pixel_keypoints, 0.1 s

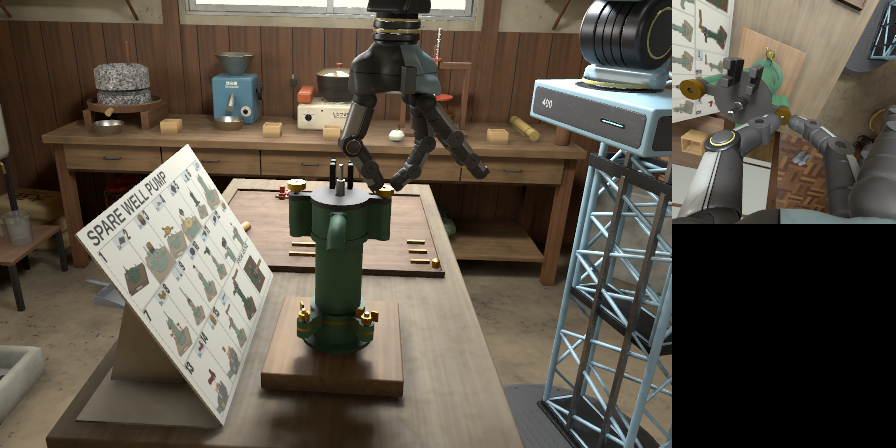R 71 -67 766, -2 93 37, 97 -6 22, 9, tips 0 -17 175, 30 125 156, 0 15 178, -30 123 158. Base. Camera 1392, 2 -93 -37

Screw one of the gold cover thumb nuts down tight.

R555299502542430509559431497t500500501i500501500m500500500r500502498 B500500500
